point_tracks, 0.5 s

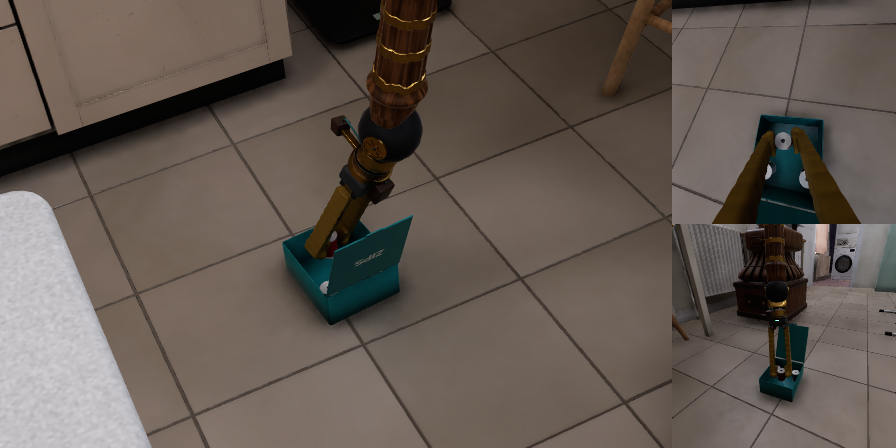R -12 24 1911, -29 51 81, 72 -45 54, 31. Camera 1416, -9 -72 -69
0: (348.9, 200.4, 1.814)
1: (317.2, 244.1, 1.897)
2: (338.5, 230.7, 1.925)

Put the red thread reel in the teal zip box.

0: (352.0, 222.0, 1.847)
1: (326.6, 259.5, 1.939)
2: (334.9, 254.2, 1.950)
